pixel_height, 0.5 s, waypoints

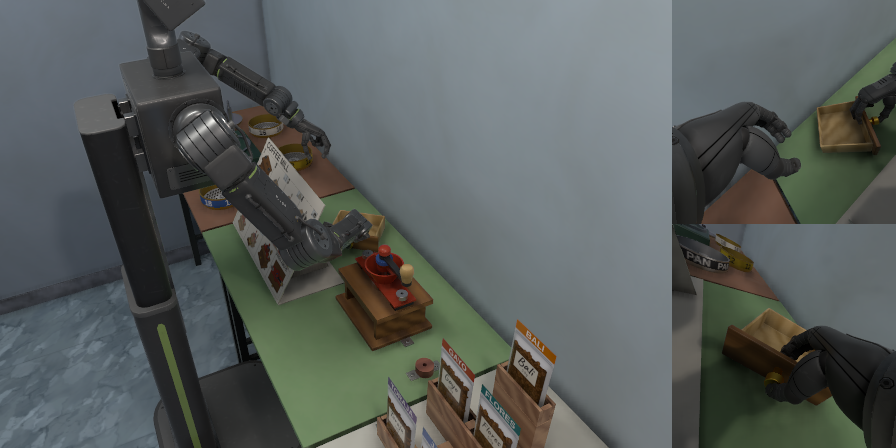R -3 1021 1377, -19 95 25, 32 -18 93, 34, tips 13 15 104, 20 62 106, 5 62 105, -8 34 51, -18 33 45. L -99 835 1571, 5 96 -26, -98 0 -17, 30, tips 12 -18 104, 19 -60 105, 6 -61 105, -8 -34 56, -18 -32 50. Base. Camera 1058, -3 57 82, 100 5 0

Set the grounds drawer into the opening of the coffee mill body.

R359228094498486500485t499519496i499491498m500491497r500501496l500501498 L316154222500500500501t500500500i500500500m500500500r500500500l501500500 B500500500
